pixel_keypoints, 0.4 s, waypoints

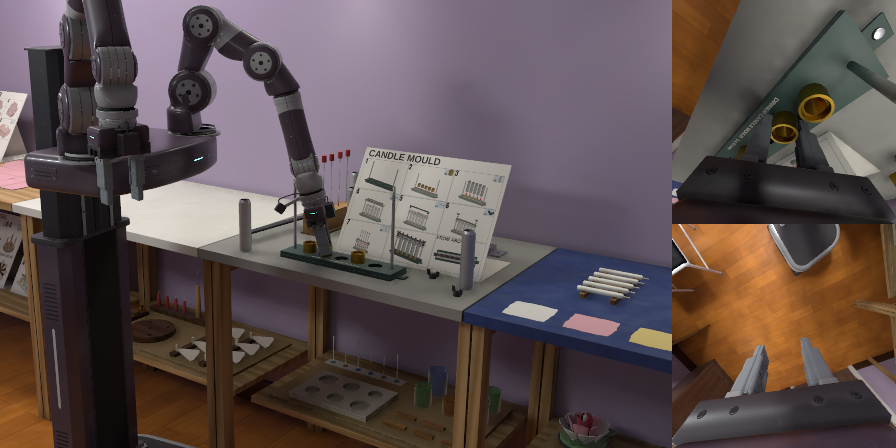R -377 -51 1447, -1 96 27, 76 -16 63, 47. L -26 62 2113, 24 94 23, 8 -26 96, 34. Base. Camera 649, 1 -97 -26

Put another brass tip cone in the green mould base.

R283355500270460500304452501 L478468501490530503488540497 B500500500
